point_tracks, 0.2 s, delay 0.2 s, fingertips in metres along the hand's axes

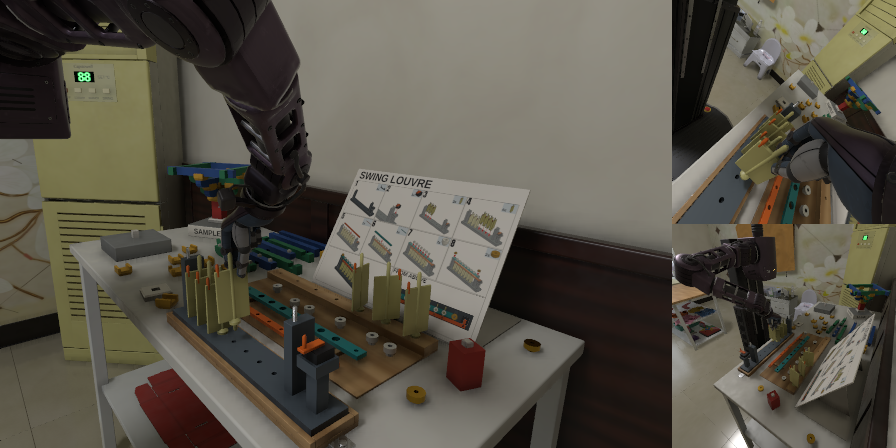R -150 70 630, -2 97 24, -67 -19 72, 0, tips 14 35 105, 20 48 105, 6 46 105, -8 36 47, -18 35 43. Base. Camera 1143, 2 -97 -23
0: (236.3, 191.7, 0.602)
1: (242.2, 269.8, 0.623)
2: (235.7, 266.4, 0.637)
3 thumb: (0.014, 0.035, 0.105)
4 index: (0.020, 0.048, 0.105)
5 middle: (0.006, 0.046, 0.105)
6 ring: (-0.008, 0.036, 0.047)
7 little: (-0.018, 0.035, 0.043)
base: (0.000, 0.000, 0.000)

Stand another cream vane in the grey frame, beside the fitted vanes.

0: (235.7, 194.2, 0.602)
1: (241.1, 272.2, 0.623)
2: (234.7, 268.7, 0.638)
3 thumb: (0.015, 0.051, 0.099)
4 index: (0.019, 0.041, 0.103)
5 middle: (0.005, 0.036, 0.100)
6 ring: (-0.008, 0.035, 0.047)
